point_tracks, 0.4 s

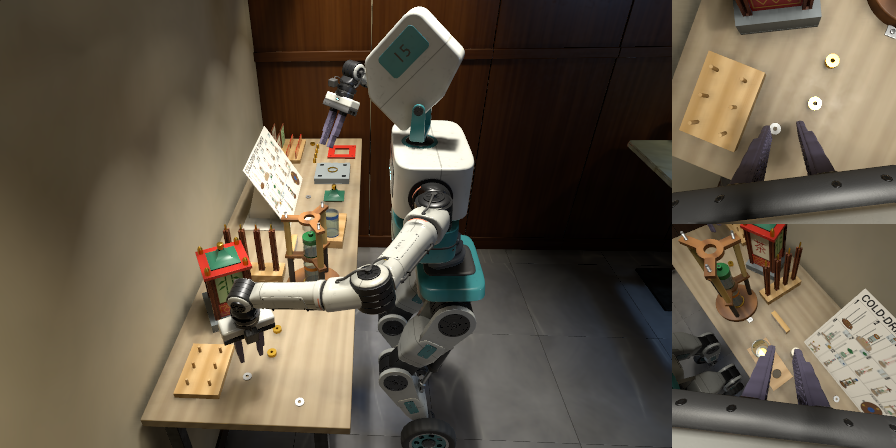R -32 -286 1659, -35 91 22, -66 -41 63, 28. L -226 342 1250, -6 70 71, 89 -28 35, 40. Base. Camera 1060, -3 -83 -56
0: (338.1, 108.8, 1.632)
1: (330.5, 143.8, 1.644)
2: (321.6, 139.7, 1.674)
10: (246.5, 327.7, 1.165)
11: (260.4, 348.2, 1.261)
12: (238.7, 356.6, 1.240)
base: (0.000, 0.000, 0.000)

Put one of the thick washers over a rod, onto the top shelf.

0: (338.1, 108.9, 1.633)
1: (330.5, 143.9, 1.644)
2: (321.6, 139.8, 1.674)
10: (241.4, 338.6, 1.162)
11: (255.5, 358.8, 1.257)
12: (233.7, 367.4, 1.235)
